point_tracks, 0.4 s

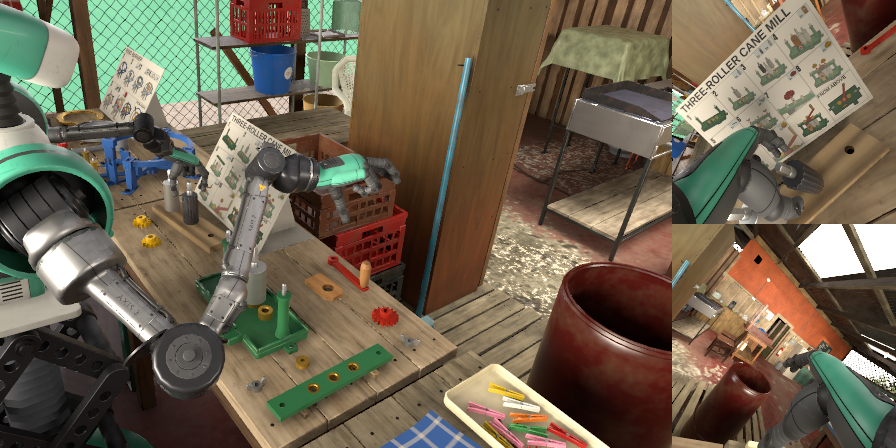R 61 -50 1024, 54 60 60, 76 -65 -4, 96, tips 15 -12 123, 24 105 124, 6 106 125, -10 40 66, -21 39 60. L -419 -100 1552, -7 86 50, -80 25 -55, 65, tips 15 -7 124, 24 -86 125, 6 -86 126, -10 -40 66, -22 -39 60. Base. Camera 840, 8 -87 -49
0: (333.1, 153.5, 0.952)
1: (343.9, 216.3, 1.026)
2: (391.1, 176.3, 1.022)
3: (0.015, -0.012, 0.123)
4: (0.024, 0.105, 0.124)
5: (0.006, 0.106, 0.125)
6: (-0.010, 0.040, 0.066)
7: (-0.021, 0.039, 0.060)
10: (185.4, 148.8, 1.493)
11: (173.8, 191.2, 1.529)
12: (201.8, 184.9, 1.576)
13: (0.015, -0.007, 0.124)
14: (0.024, -0.086, 0.125)
15: (0.006, -0.086, 0.126)
16: (-0.010, -0.040, 0.066)
17: (-0.022, -0.039, 0.060)
base: (0.000, 0.000, 0.000)

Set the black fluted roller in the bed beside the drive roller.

0: (333.2, 153.5, 0.952)
1: (344.0, 216.3, 1.026)
2: (391.2, 176.3, 1.022)
4: (0.024, 0.106, 0.124)
6: (-0.010, 0.041, 0.066)
7: (-0.021, 0.039, 0.061)
10: (185.2, 158.2, 1.505)
11: (173.8, 200.1, 1.541)
12: (201.5, 193.6, 1.588)
13: (0.015, -0.006, 0.124)
14: (0.024, -0.087, 0.125)
15: (0.006, -0.087, 0.126)
17: (-0.021, -0.039, 0.059)
